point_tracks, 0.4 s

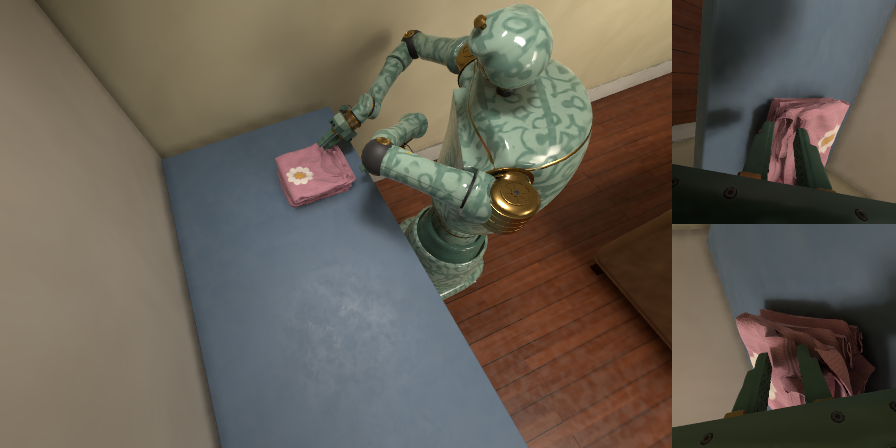R -46 -290 1160, -76 57 32, 49 19 85, 28. L 103 -192 1097, -69 59 43, -59 -11 -80, 22. Base. Camera 971, -2 -46 -89
0: (347.8, 122.6, 1.122)
1: (319.1, 141.6, 1.140)
2: (325.9, 146.8, 1.181)
10: (390.9, 143.9, 1.046)
11: (361.4, 166.3, 1.081)
12: (367.7, 169.3, 1.114)
base: (0.000, 0.000, 0.000)

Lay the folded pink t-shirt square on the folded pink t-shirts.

0: (342.6, 120.1, 1.100)
1: (316.1, 142.5, 1.138)
2: (325.7, 146.2, 1.178)
